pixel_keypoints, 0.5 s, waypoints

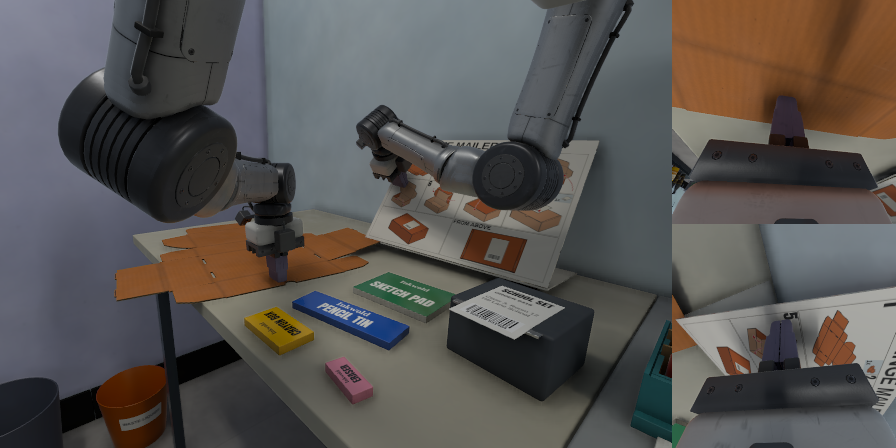R 162 -111 879, 40 59 70, 59 -75 29, 0. L -112 94 659, 2 96 26, 79 -18 58, 0. Base. Camera 260, 1 -97 -23

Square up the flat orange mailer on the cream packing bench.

R552388504563446502568434505 L428497472437588471424593465 B500500500
